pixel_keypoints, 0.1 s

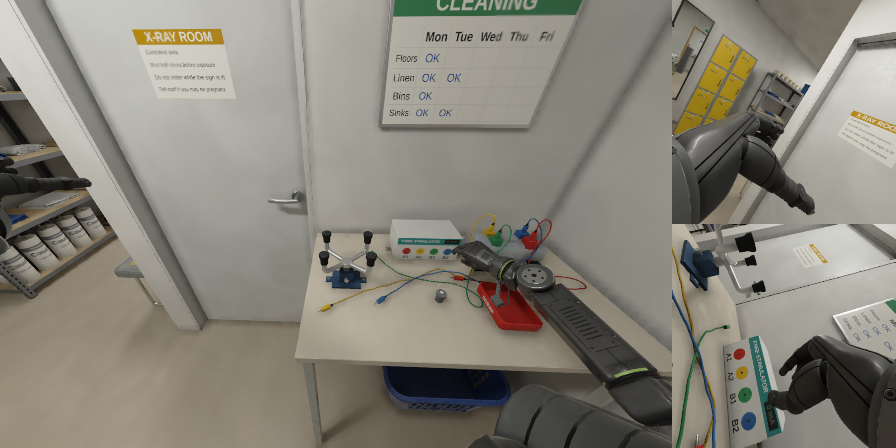R 382 102 694, 2 16 99, -68 -72 13, 13, tips 13 21 104, 13 57 105, 5 37 63, -8 34 55, -18 33 50. L -402 -68 306, 2 -38 92, 97 23 7, 81, tips 13 10 103, 18 -89 104, 3 -89 105, -11 -90 102, -24 -88 86. Base. Head -28 33. Camera 604, 0 -84 -55

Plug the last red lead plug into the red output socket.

R666545515632553513628534508t499500500i500500500m499500500r500501500l500500500 L096462505246438503169412503 B500500500 E501501
